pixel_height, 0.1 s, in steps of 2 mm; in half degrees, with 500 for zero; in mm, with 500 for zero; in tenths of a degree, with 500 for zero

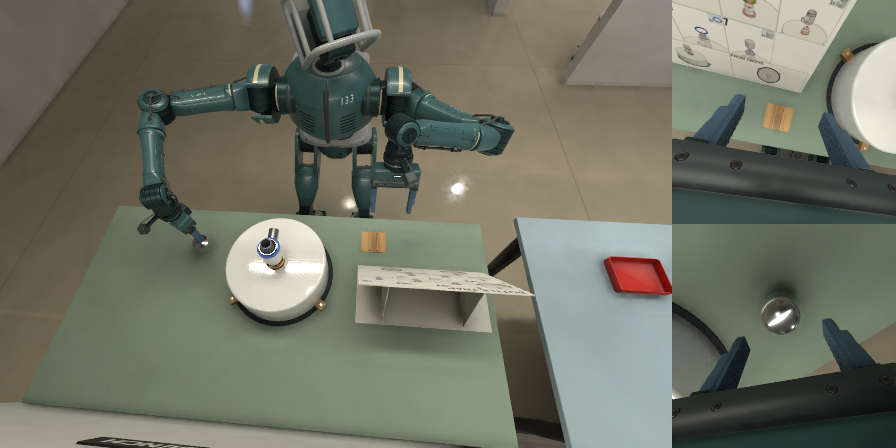R -513 882 465, 0 100 -1, -84 0 54, 82. L 124 687 428, -4 92 -39, -100 -1 6, 83. Base. Camera 1736, -3 87 48, 100 3 0

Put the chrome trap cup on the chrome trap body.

R189231427 L409204520500488500500 B500500500
